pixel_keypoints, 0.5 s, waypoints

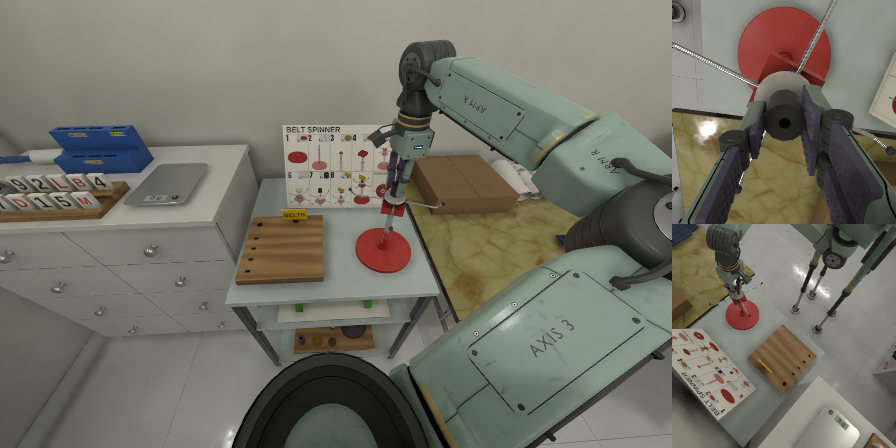R 154 -96 555, 0 70 71, -19 -70 69, 27. Base. Head -3 45. Camera 586, 0 -70 -71

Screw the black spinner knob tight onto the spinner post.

R571372505557444526563440482 B500500500 E501500
